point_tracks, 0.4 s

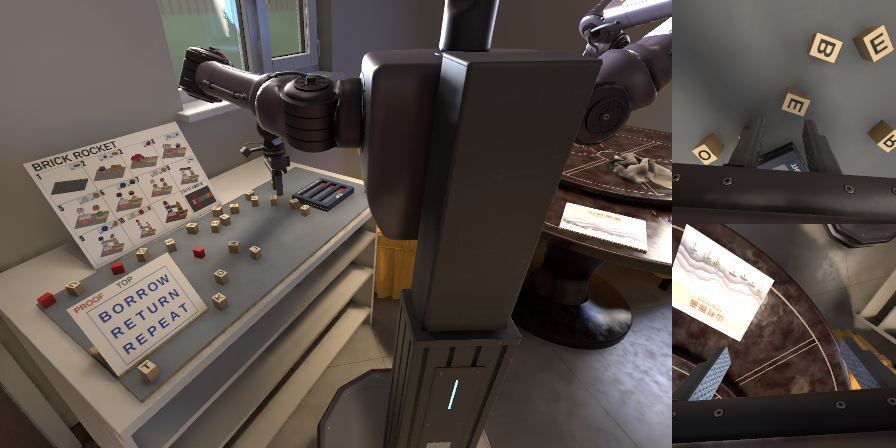R 647 -243 938, 1 85 53, -100 2 -2, 110. L -191 -115 1142, 2 85 53, -38 -48 79, 38. Base. Camera 582, -1 -85 -53
0: (591.6, 86.0, 0.874)
1: (598.2, 132.5, 0.939)
2: (550.7, 133.4, 0.936)
10: (273.0, 153.2, 1.078)
11: (274.9, 184.6, 1.164)
12: (279.2, 191.7, 1.119)
base: (0.000, 0.000, 0.000)

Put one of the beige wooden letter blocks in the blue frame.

0: (591.4, 86.1, 0.874)
1: (598.0, 132.6, 0.939)
2: (550.5, 133.5, 0.937)
10: (250.1, 153.4, 1.079)
11: (255.3, 184.4, 1.166)
12: (255.3, 192.1, 1.118)
